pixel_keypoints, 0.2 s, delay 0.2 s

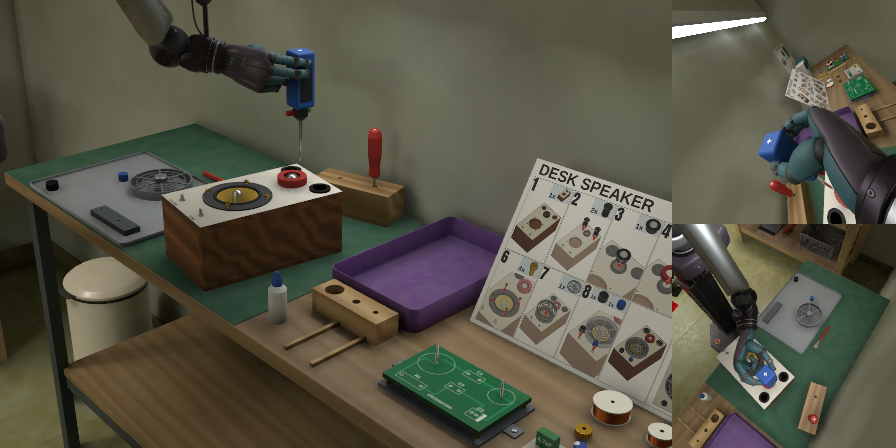R -71 -297 1688, 81 -1 58, 54 38 -75, 36, tips 14 20 124, 23 71 126, 6 71 125, -9 41 58, -20 39 54. Base. Camera 821, 1 -90 -43

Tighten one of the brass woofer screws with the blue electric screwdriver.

R368267463431277450437287454t504536488i498481494m500482493r500500499l501500500 B500500500
